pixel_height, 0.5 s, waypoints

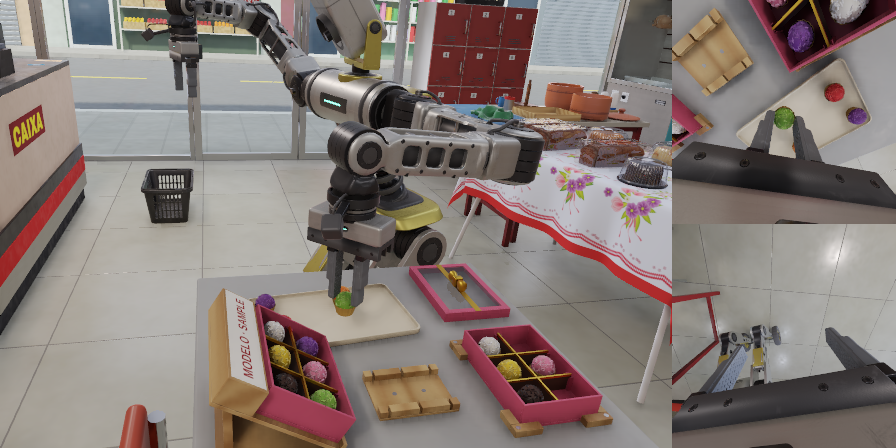R -385 213 1414, 0 100 0, -51 0 86, 110. L 35 369 654, -1 100 0, -85 -1 53, 27. Camera 455, 2 38 93, 100 -6 0

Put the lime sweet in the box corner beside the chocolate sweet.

R185088241 L487326086499500500498
